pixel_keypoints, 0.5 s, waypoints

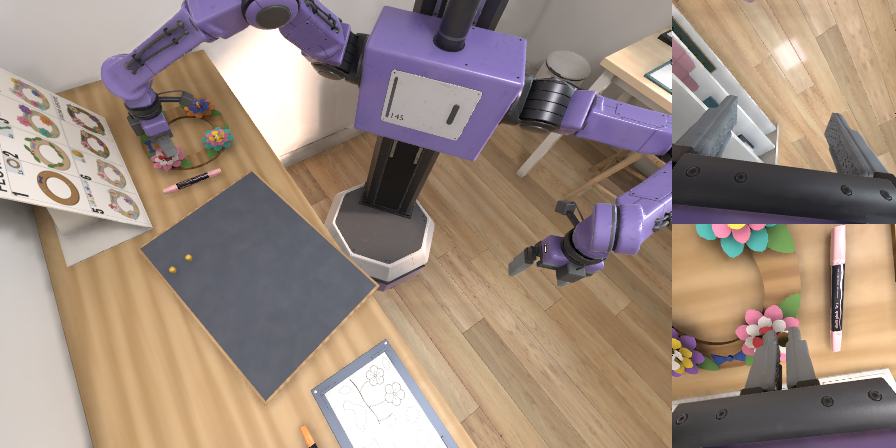R -422 -190 837, -5 48 87, 53 76 -39, 12. L 434 106 713, -5 48 88, 98 20 -5, 94. Base. Camera 739, 6 -48 -88

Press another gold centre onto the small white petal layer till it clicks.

R291281571312335560314342566 L738538500 B500500500
